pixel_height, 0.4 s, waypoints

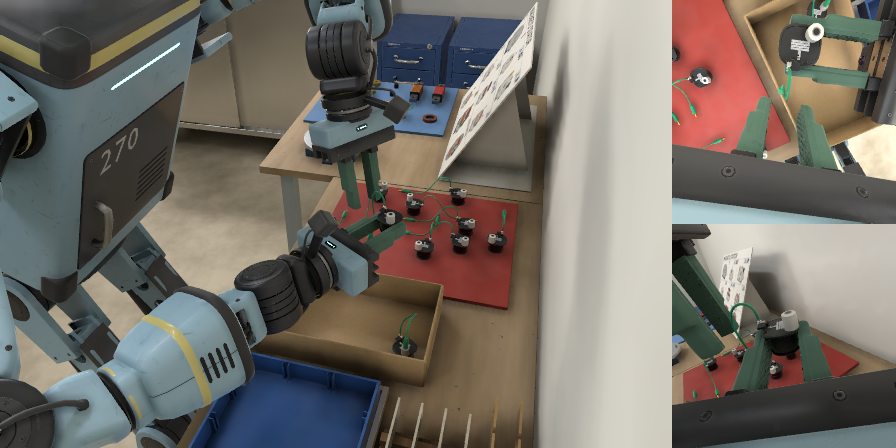R 56 484 646, 75 0 66, 66 -1 -75, 25. L 23 466 696, 14 97 -20, -81 0 -58, 26. Base. Camera 667, -2 60 80, 100 4 0

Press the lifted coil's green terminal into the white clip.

R388225183500500500476 L364211171494505495501 B500500500
